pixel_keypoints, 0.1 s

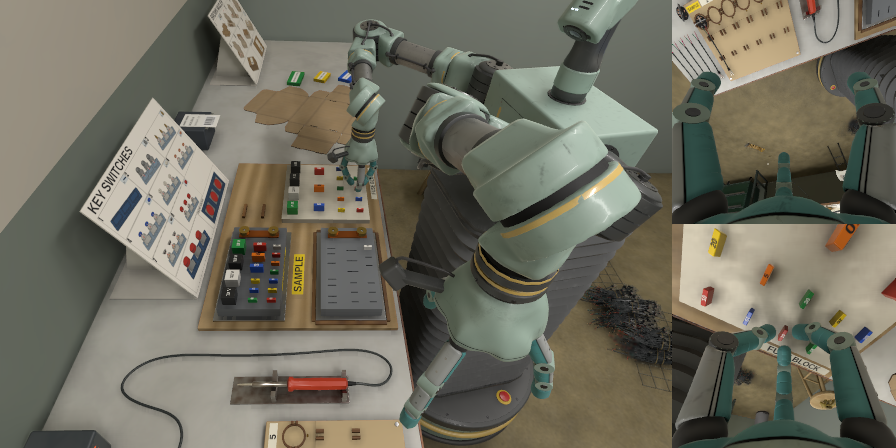R 62 -116 1129, -4 72 70, -3 -70 72, 23, tips 0 -19 146, 17 10 146, -16 10 147. L 133 149 429, -3 72 70, -21 -69 70, 142, tips 0 82 147, 71 -41 147, -71 -41 147. Base. Camera 754, 4 -72 -70

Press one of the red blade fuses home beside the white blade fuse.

R524388506521447508520436503t500504500i496498500m504497500 L657607500 B500500500
